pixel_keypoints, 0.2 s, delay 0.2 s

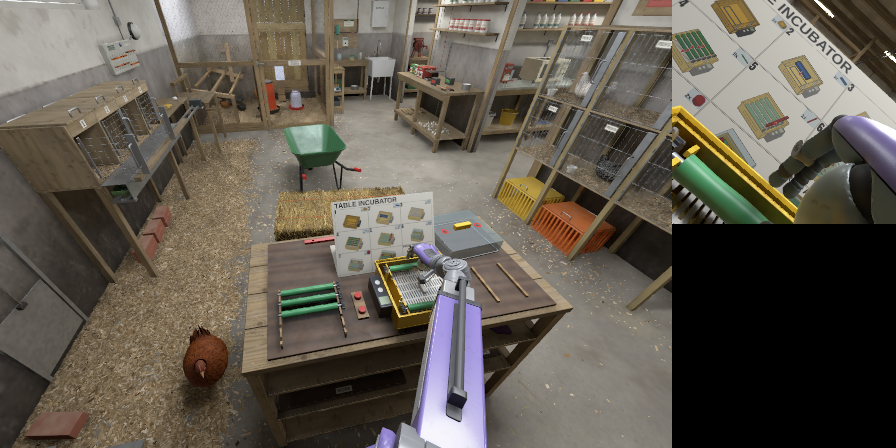R 285 139 996, -11 45 88, -27 -87 41, 28, tips 15 26 122, 24 69 123, 7 69 123, -8 30 74, -18 31 66. Base. Camera 1696, 0 -79 -62

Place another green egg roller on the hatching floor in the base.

R581531487570561483564549478t500500500i500500500m500500500r500502504l500501504 B500500500
